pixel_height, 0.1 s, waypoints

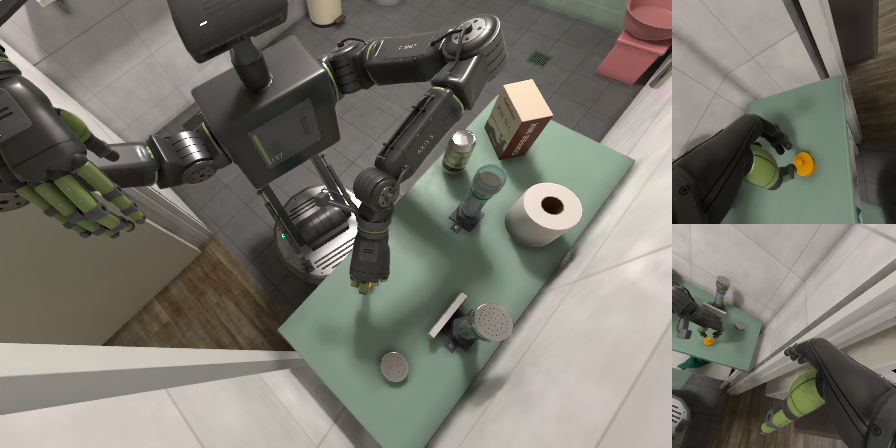R -320 293 200, 0 100 0, 53 0 -85, 96, tips 15 -12 123, 21 106 124, 4 106 125, -13 107 122, -28 104 102. L -28 664 168, 0 100 0, 19 0 98, 21, tips 15 -29 125, 23 -65 126, 6 -65 125, -10 -40 66, -22 -39 59. Camera 743, -12 91 40, 99 14 0

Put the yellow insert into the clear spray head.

R120183450500500500500 L362273068499500500499t500500500i500499500m500500500r500500501l500501500
